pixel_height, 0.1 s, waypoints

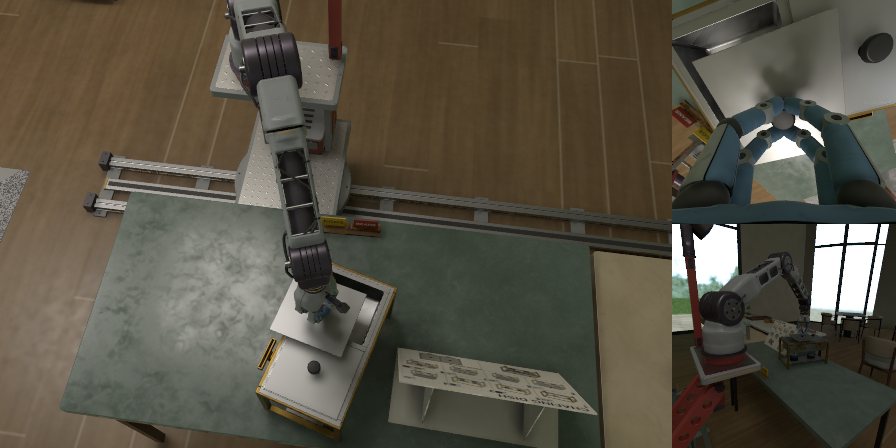R -47 1343 475, 3 100 -3, -61 -1 -79, 0, tips 20 -6 146, 18 7 146, -18 5 147, -18 -6 147. Base. Camera 1607, 0 89 46, 100 0 0

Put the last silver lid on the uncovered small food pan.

R332301260500501500501t499507497i500488495m500485493r500514493 B500500500
